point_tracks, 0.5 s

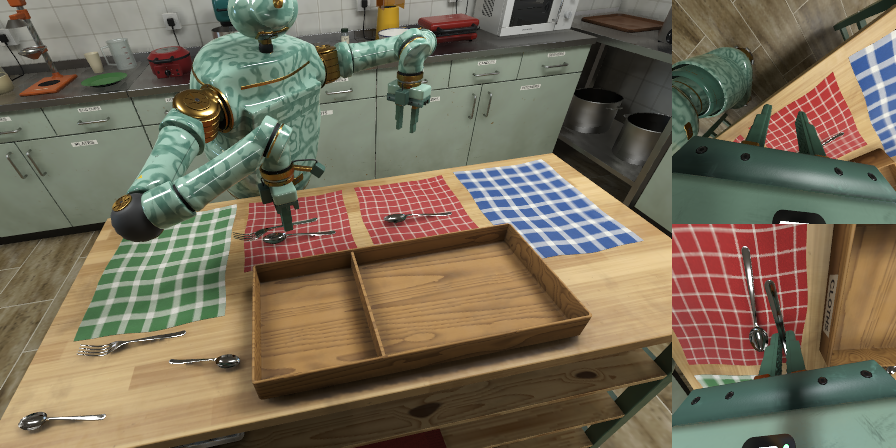R -112 -1 815, 6 77 63, 34 58 -74, 8. L 204 -285 1031, 5 77 63, 77 37 -52, 34. Base. Camera 606, -6 -77 -63
0: (278.0, 178.2, 0.739)
1: (284.8, 219.2, 0.825)
2: (287.7, 226.1, 0.805)
10: (408.3, 83.3, 0.956)
11: (413.3, 127.6, 1.017)
12: (397.0, 123.3, 1.046)
base: (0.000, 0.000, 0.000)

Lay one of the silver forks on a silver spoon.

0: (298.7, 179.8, 0.807)
1: (303.9, 217.9, 0.891)
2: (304.9, 222.8, 0.876)
10: (408.2, 83.3, 0.955)
11: (413.3, 127.5, 1.017)
12: (397.0, 123.2, 1.046)
